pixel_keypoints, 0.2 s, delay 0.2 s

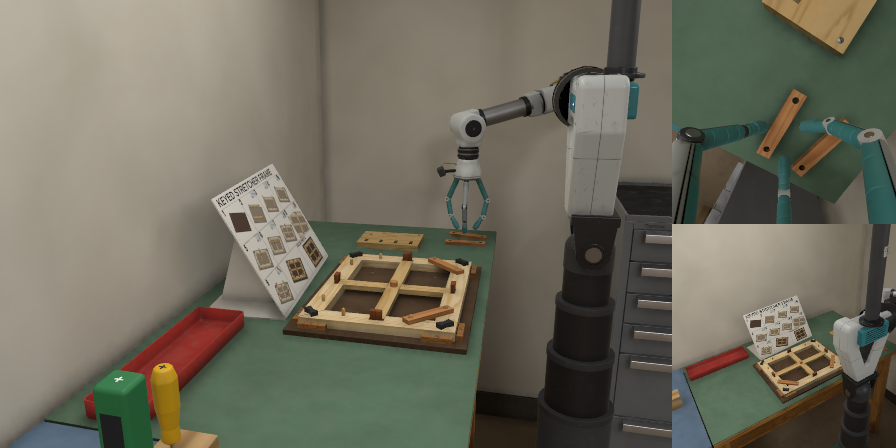R 380 8 1789, 2 96 27, 28 -26 92, 45, tips 0 -29 200, 25 14 199, -25 15 199. Base. Camera 556, -2 -96 -27

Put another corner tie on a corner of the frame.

R629453503627517500629507505t500500500i500500500m501500500 B500500500
